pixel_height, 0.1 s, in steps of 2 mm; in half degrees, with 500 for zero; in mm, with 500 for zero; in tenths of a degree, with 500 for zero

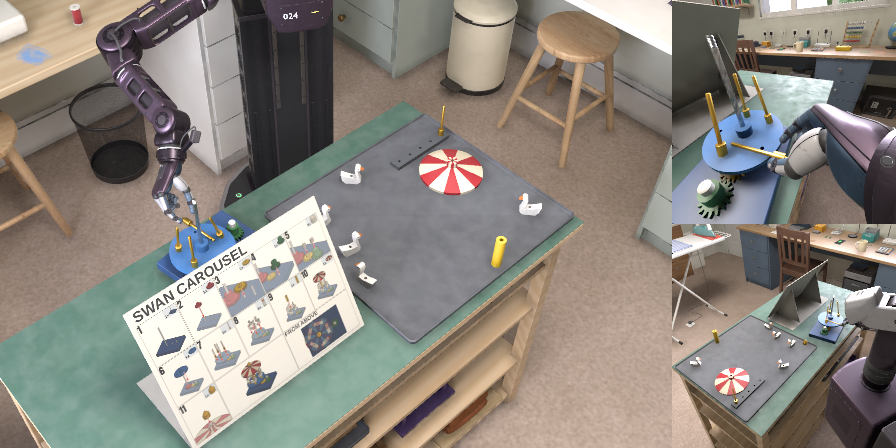R -322 1311 1228, 51 73 -45, -66 0 -75, 14, tips 13 21 104, 13 58 105, 6 37 62, -8 33 55, -18 33 50. Base. Camera 2197, 0 74 68, 100 0 0

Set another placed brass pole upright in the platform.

R185217437500500500499t500500500i500500500m500500500r500500500l500500500 B500500500
